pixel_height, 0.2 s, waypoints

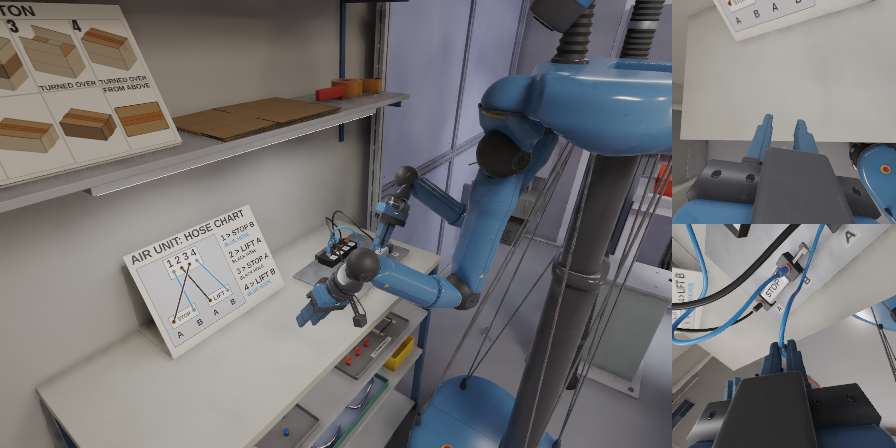R 144 636 1116, -36 87 -33, 87 44 23, 11. L -65 655 769, -57 81 15, 70 38 60, 32. Base. Camera 810, 0 45 89, 100 0 0

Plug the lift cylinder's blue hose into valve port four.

R380229189516472514489 L307318156500500500500 B500500500
